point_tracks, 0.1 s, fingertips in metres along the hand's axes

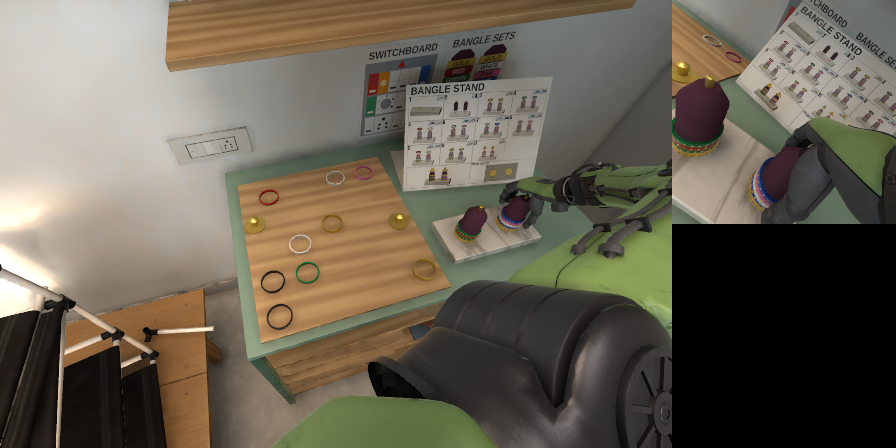R 474 -33 810, -1 60 80, -32 -76 56, 74, tips 15 2 125, 21 91 125, 4 91 126, -13 92 121. Base. Head -37 53. Camera 706, 0 -60 -80
0: (539.1, 177.9, 0.714)
1: (526.5, 223.9, 0.784)
2: (503.2, 197.6, 0.837)
3 thumb: (0.015, 0.002, 0.125)
4 index: (0.021, 0.091, 0.125)
5 middle: (0.004, 0.091, 0.126)
6 ring: (-0.013, 0.092, 0.121)
base: (0.000, 0.000, 0.000)
head: (-0.638, 0.927)

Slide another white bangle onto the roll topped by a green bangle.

0: (541.5, 174.3, 0.705)
1: (528.7, 221.3, 0.775)
2: (504.8, 194.7, 0.828)
3 thumb: (0.015, 0.001, 0.125)
5 middle: (0.004, 0.092, 0.126)
